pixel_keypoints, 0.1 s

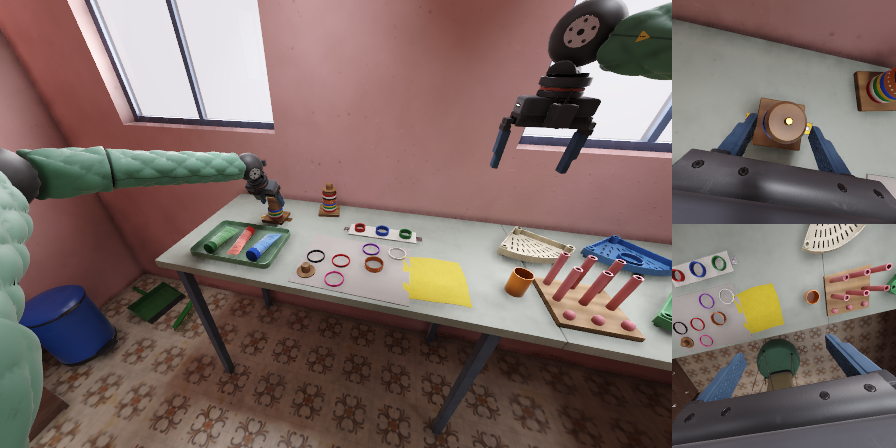R 389 -122 494, 0 84 54, 97 13 -21, 110. L -252 -89 973, 15 46 87, 96 15 -24, 72. Base. Camera 543, 0 -84 -55

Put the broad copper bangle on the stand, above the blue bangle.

R720309494656404495728413495 L425431440449463445427458447 B500500500
